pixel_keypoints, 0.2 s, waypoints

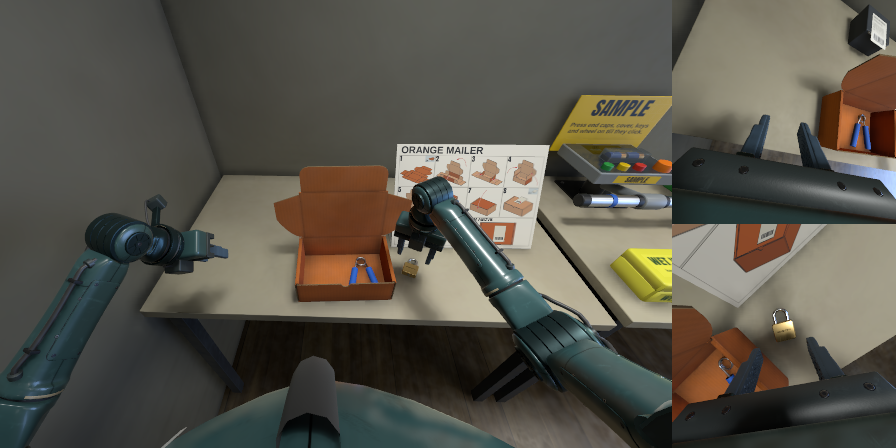R 200 77 682, 6 64 77, 89 31 -33, 62. L -270 68 584, 20 23 95, 97 -17 -16, 40. Base. Head -4 43. Camera 609, 0 -73 -68

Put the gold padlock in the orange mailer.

R584506523 B500500500
